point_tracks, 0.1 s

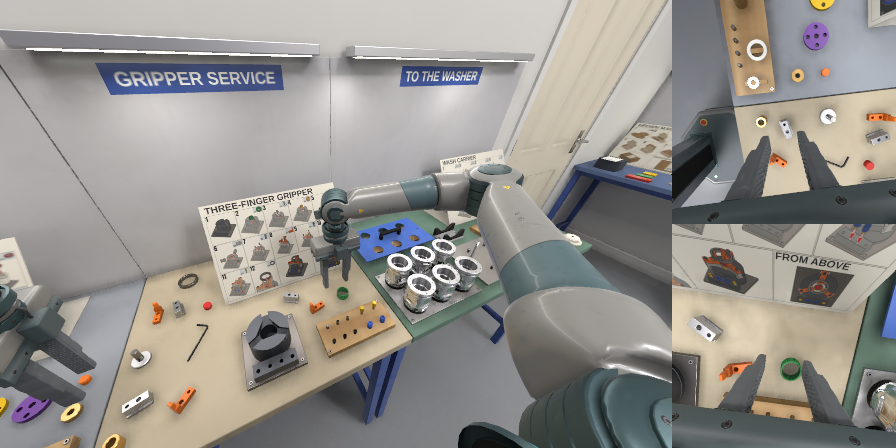R -1 170 686, 0 82 57, 91 -24 34, 54. L -432 262 375, 0 82 57, -44 -51 74, 40. Base. Camera 588, 0 -82 -57
0: (334.5, 248.9, 0.618)
1: (323.4, 282.5, 0.673)
2: (345.3, 274.8, 0.699)
10: (18.4, 342.9, 0.306)
11: (83.6, 362.2, 0.397)
12: (68.8, 399.4, 0.352)
base: (0.000, 0.000, 0.000)

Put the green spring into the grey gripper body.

0: (341.6, 250.6, 0.609)
1: (329.7, 284.6, 0.664)
2: (351.7, 276.7, 0.689)
10: (18.3, 343.0, 0.305)
11: (83.5, 362.3, 0.396)
12: (68.8, 399.5, 0.352)
